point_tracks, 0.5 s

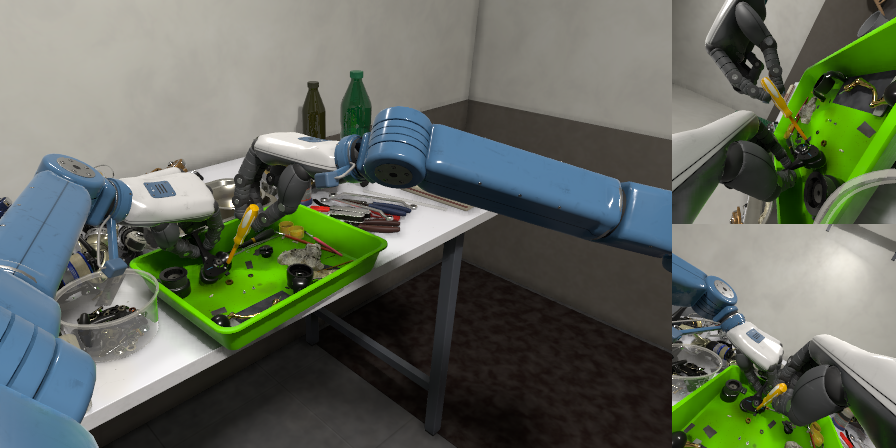R -130 -15 827, -49 68 55, -63 -71 31, 0, tips 21 53 176, 33 80 178, 8 65 173, -14 61 80, -31 59 72. L -240 38 917, 1 51 86, -81 50 -29, 0, tips 24 -53 176, 25 -80 177, 9 -64 89, -14 -61 79, -31 -59 73. Camera 492, 0 -90 -44
0: (286.0, 156.8, 0.761)
1: (256.6, 217.8, 0.824)
2: (249.3, 208.9, 0.830)
3: (0.021, 0.053, 0.176)
4: (0.033, 0.080, 0.178)
5: (0.008, 0.065, 0.173)
6: (-0.014, 0.061, 0.080)
7: (-0.031, 0.059, 0.072)
10: (180.7, 207.8, 0.814)
11: (193.6, 247.3, 0.914)
12: (203.7, 241.4, 0.920)
13: (0.024, -0.053, 0.176)
14: (0.025, -0.080, 0.177)
15: (0.009, -0.064, 0.089)
16: (-0.014, -0.061, 0.079)
17: (-0.031, -0.059, 0.073)

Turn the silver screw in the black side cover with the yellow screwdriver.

0: (283.5, 157.3, 0.769)
1: (256.3, 219.1, 0.831)
2: (246.2, 211.8, 0.831)
3: (0.026, 0.074, 0.169)
4: (0.029, 0.060, 0.170)
5: (0.008, 0.064, 0.172)
6: (-0.015, 0.060, 0.080)
10: (181.5, 211.6, 0.817)
11: (194.1, 250.9, 0.916)
12: (204.2, 245.1, 0.922)
13: (0.028, -0.076, 0.168)
14: (0.028, -0.054, 0.166)
15: (0.009, -0.065, 0.089)
16: (-0.015, -0.061, 0.079)
